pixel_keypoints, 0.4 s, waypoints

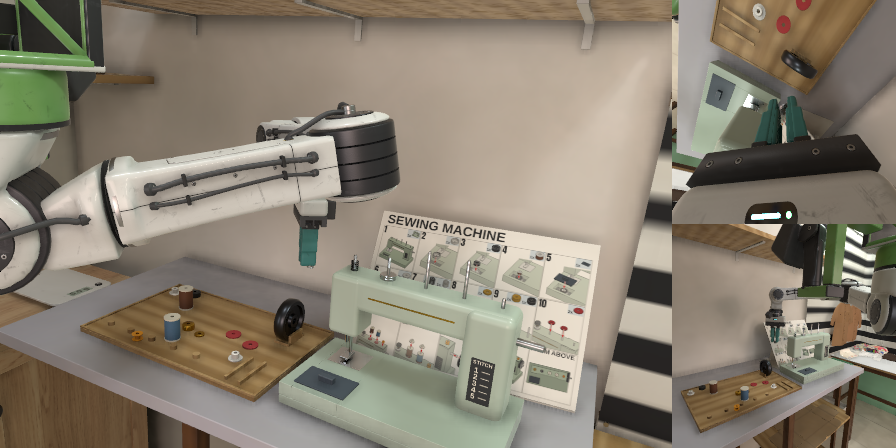R -54 63 1010, -7 96 28, -20 -28 94, 13. Base. Camera 540, 6 -96 -27

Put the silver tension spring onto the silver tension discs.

R506411436506513443496507434 B500500500
